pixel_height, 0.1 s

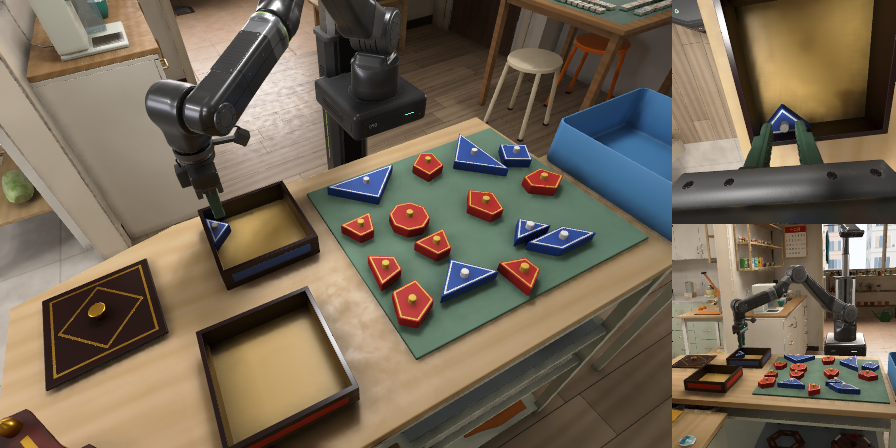R -273 528 571, 0 100 0, 40 0 -91, 26. Base. Camera 616, -4 72 69, 100 6 0

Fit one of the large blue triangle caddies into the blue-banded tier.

R239199088500516500500 B500500500
